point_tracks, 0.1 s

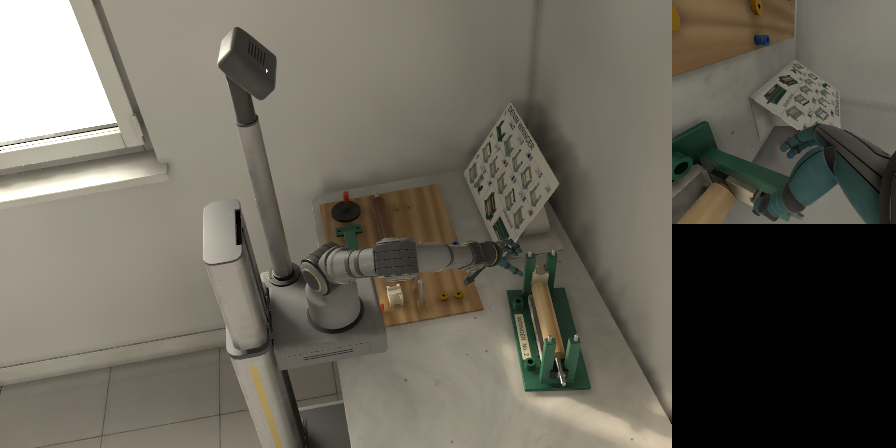R 483 101 1874, 82 46 34, 8 -68 73, 63, tips 13 1 104, 18 77 106, 3 77 105. Base. Camera 2283, -12 -73 -67
0: (483.0, 240.6, 1.833)
1: (518.4, 272.4, 1.844)
2: (515.0, 249.9, 1.904)
3: (0.013, 0.001, 0.104)
4: (0.018, 0.077, 0.106)
5: (0.003, 0.077, 0.105)
base: (0.000, 0.000, 0.000)

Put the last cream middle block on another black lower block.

0: (477.9, 222.1, 1.802)
1: (504.6, 262.5, 1.816)
2: (507.8, 240.0, 1.873)
3: (0.013, 0.000, 0.105)
